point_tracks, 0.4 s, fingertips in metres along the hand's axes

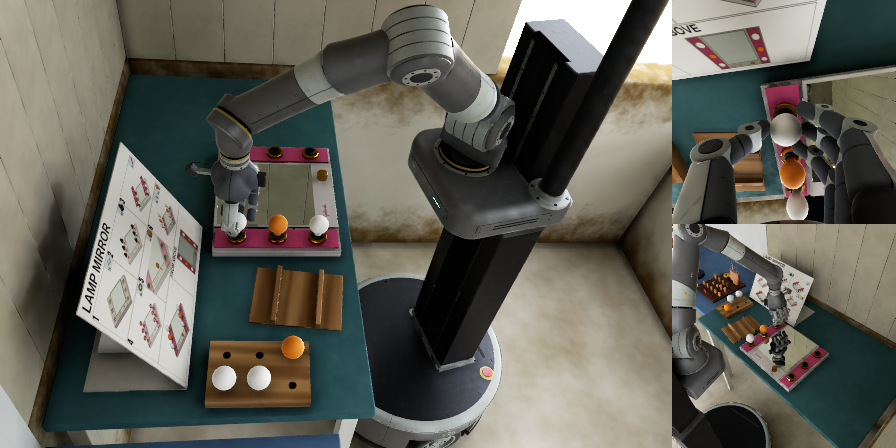R -226 -10 1326, -11 67 73, 10 -72 68, 40, tips 0 -30 176, 30 24 177, 0 33 179, -30 23 177. Base. Camera 1923, 11 -67 -73
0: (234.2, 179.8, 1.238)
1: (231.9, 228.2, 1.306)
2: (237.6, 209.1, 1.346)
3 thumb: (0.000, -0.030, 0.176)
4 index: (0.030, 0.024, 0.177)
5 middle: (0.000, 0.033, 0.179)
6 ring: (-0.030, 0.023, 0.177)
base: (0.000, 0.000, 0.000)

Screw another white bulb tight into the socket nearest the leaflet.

0: (234.1, 179.8, 1.240)
1: (225.7, 221.5, 1.318)
2: (244.2, 215.3, 1.337)
3 thumb: (0.000, -0.025, 0.175)
4 index: (0.030, 0.026, 0.177)
5 middle: (0.000, 0.023, 0.177)
6 ring: (-0.030, 0.024, 0.177)
